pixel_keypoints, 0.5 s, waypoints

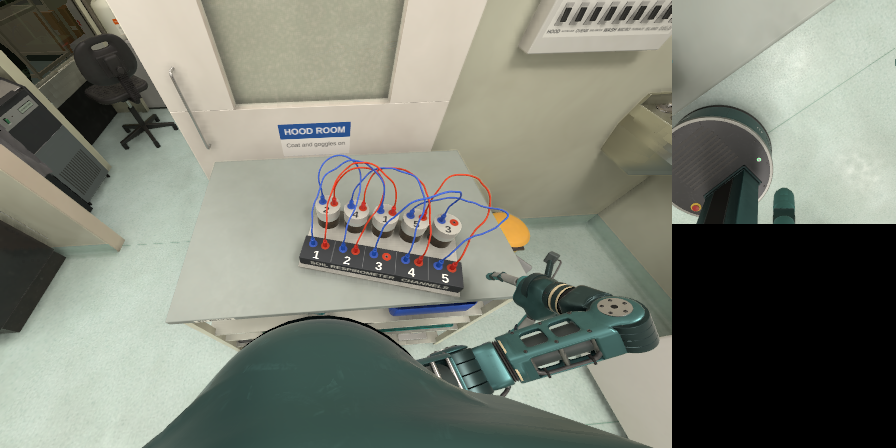R 456 200 625, 21 42 88, 52 72 -46, 148, tips 0 -84 153, 73 42 152, -73 42 153. Base. Head -8 54. Camera 1570, 0 -58 -81

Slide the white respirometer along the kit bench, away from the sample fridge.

R693592572644576556689666539t500500499i500500500m500500500 B500500500
